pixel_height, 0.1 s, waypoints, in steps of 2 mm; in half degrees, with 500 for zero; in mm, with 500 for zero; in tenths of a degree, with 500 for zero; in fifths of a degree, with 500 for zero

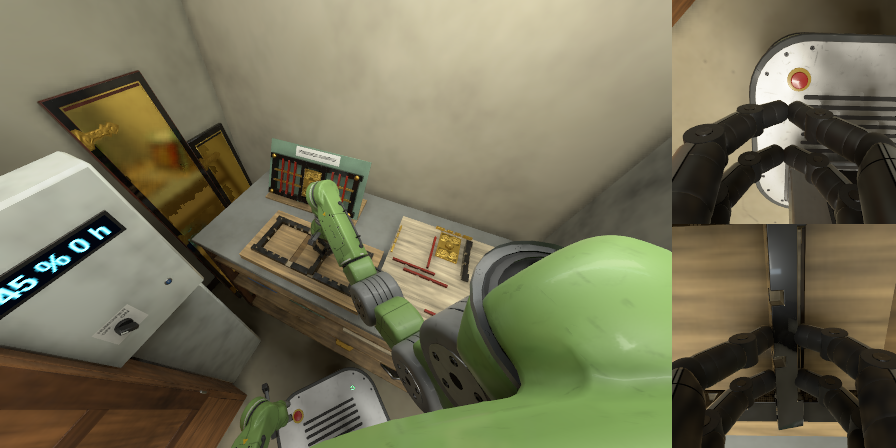R -35 687 450, 1 100 -7, -89 4 45, 11, tips 18 -12 146, 18 14 146, -18 15 146, -18 -12 145. L -194 1010 -20, 0 100 0, 92 0 38, 0, tips 18 9 146, 18 -4 146, -18 -6 146, -18 7 146. Base. Head -22 50. Camera 1502, 0 77 64, 100 0 0

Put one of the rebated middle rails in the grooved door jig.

R325247407503500499489t500527485i500458471m500462476r500534481 L278416246500500500500t500498499i500503498m500504499r500496499 B500500500 E504500
